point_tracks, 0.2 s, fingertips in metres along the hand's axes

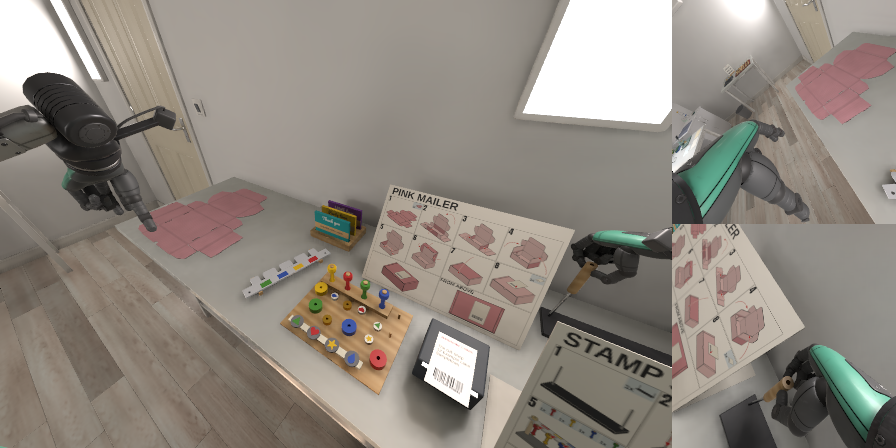R 551 106 504, 0 80 60, -5 -60 80, 5, tips 18 32 106, 18 60 108, 6 44 69, -10 40 62, -21 40 56. L -385 -15 441, 1 81 59, 84 32 -45, 96, tips 15 12 123, 24 -106 124, 6 -107 125, -10 -40 66, -21 -39 59. Base. Head 9 31. Camera 568, -1 -81 -58
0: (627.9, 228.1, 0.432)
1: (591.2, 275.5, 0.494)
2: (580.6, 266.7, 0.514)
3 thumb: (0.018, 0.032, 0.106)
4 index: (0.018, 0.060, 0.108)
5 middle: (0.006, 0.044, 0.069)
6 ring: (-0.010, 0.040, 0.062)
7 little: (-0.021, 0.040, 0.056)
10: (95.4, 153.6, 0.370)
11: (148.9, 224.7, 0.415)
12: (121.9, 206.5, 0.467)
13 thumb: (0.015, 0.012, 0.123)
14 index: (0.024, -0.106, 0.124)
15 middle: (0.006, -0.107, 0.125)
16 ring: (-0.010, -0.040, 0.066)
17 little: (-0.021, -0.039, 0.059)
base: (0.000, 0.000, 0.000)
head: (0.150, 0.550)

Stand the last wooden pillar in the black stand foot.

0: (627.9, 228.1, 0.432)
1: (590.1, 274.7, 0.496)
2: (581.7, 267.7, 0.512)
3 thumb: (0.018, 0.034, 0.105)
4 index: (0.019, 0.055, 0.106)
5 middle: (0.006, 0.044, 0.066)
6 ring: (-0.010, 0.040, 0.059)
7 little: (-0.021, 0.040, 0.055)
10: (95.4, 153.6, 0.370)
11: (149.0, 224.7, 0.415)
12: (121.9, 206.5, 0.467)
13 thumb: (0.016, 0.012, 0.123)
15 middle: (0.005, -0.106, 0.125)
head: (0.148, 0.550)
